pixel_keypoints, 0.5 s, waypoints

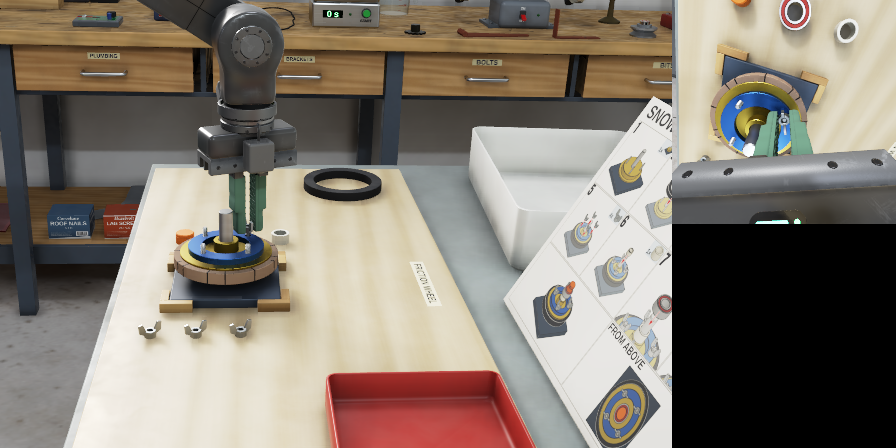R -110 -3 1116, -3 93 37, 89 -14 44, 12. Base. Camera 500, 4 -93 -37

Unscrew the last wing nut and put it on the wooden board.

R412306482405451485420449481 B500500500
